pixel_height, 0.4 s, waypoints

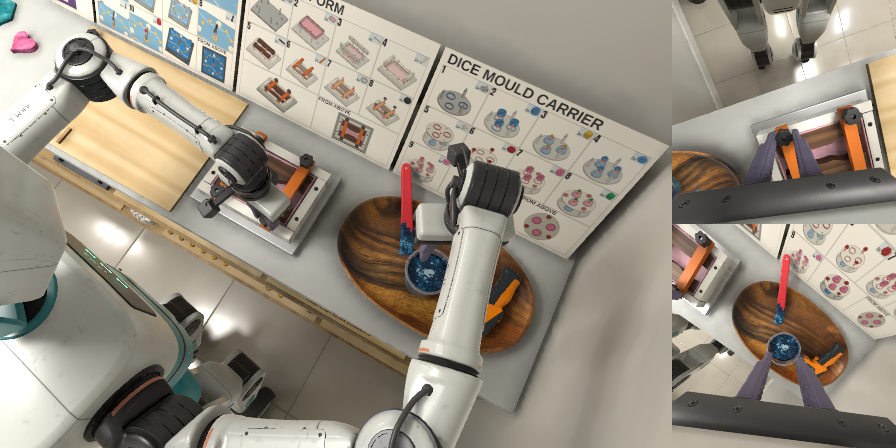R 178 750 211, 0 100 0, 100 0 -2, 45. L -140 879 321, 0 100 0, -77 0 64, 30. Base. Camera 962, 0 94 33, 100 0 0

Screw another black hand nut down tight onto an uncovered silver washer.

R440251212 L266217083500601500470 B500500500
